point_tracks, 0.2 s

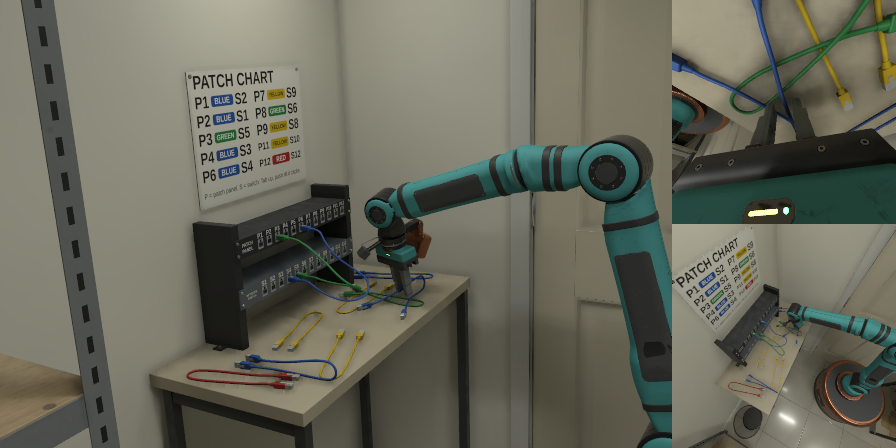R 174 165 1746, 23 91 33, -55 -16 82, 23. Camera 599, -6 -97 -23
0: (393.3, 245.0, 1.706)
1: (408.2, 289.2, 1.729)
2: (397.6, 285.3, 1.764)

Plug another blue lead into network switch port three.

0: (393.3, 245.1, 1.706)
1: (408.2, 289.3, 1.728)
2: (397.6, 285.4, 1.763)
